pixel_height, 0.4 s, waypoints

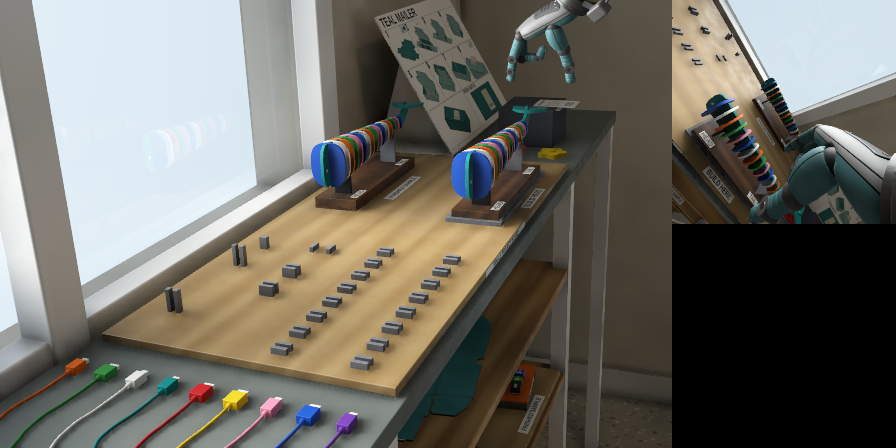R 285 242 1276, 11 97 24, -90 0 43, 51, tips 13 -4 105, 13 83 105, 5 36 63. Base. Camera 457, -2 34 94, 100 6 0

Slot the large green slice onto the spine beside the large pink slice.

done
